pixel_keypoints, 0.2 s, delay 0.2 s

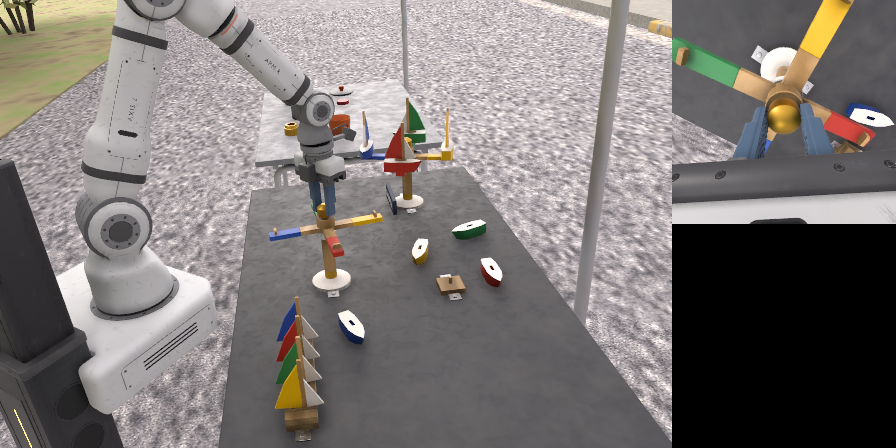R -26 -36 1267, 9 88 46, 69 27 -67, 31. Base. Camera 737, -9 -89 -46

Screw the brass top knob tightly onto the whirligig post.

R481397500476468505497479494 B500500500
